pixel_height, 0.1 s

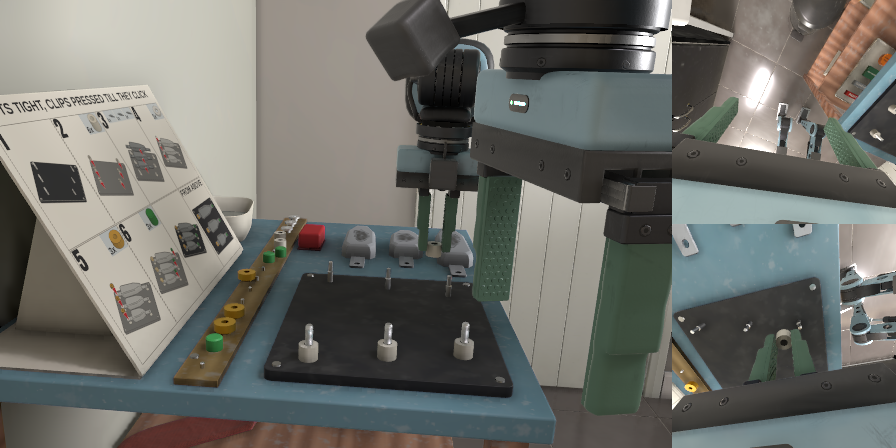R 136 217 752, -1 100 0, 100 1 -9, 19. L 106 120 277, 0 100 0, -16 0 99, 110. Base. Camera 303, 1 25 97, 100 -3 0

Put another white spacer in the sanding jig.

R449248077500500499481 L539321182
